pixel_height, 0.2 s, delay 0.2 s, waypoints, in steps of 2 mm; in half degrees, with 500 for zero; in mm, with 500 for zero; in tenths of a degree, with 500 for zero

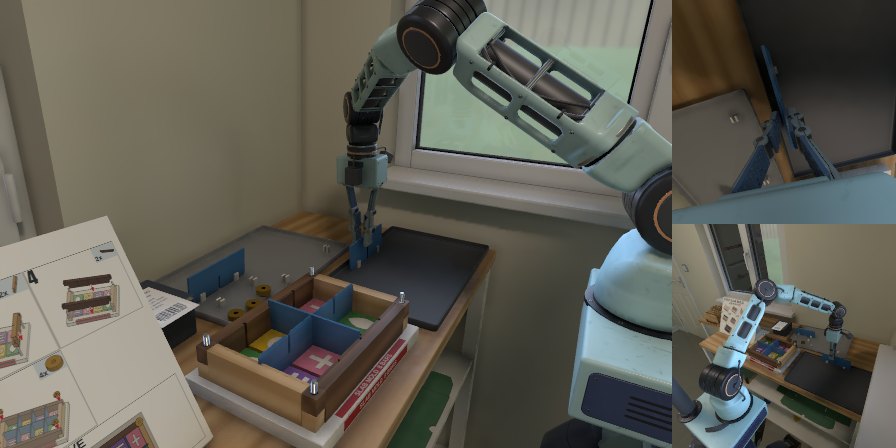R 68 388 977, 4 100 -2, 87 -5 -48, 14. Base. Camera 1237, 1 35 94, 100 -2 0

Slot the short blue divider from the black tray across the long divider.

R361237422501500501500 B500499500
